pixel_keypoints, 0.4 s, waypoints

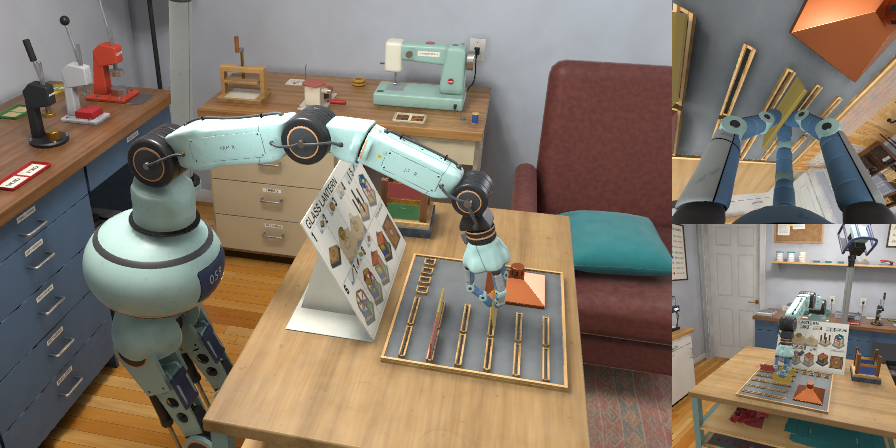R 336 160 1493, 27 88 40, 93 -13 -34, 1, tips 0 -12 146, 6 4 146, -6 4 146. Base. Camera 1780, 0 -88 -48

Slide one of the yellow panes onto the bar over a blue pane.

R630454558632526557639526559t500509495i490494494m510493494 B500500500
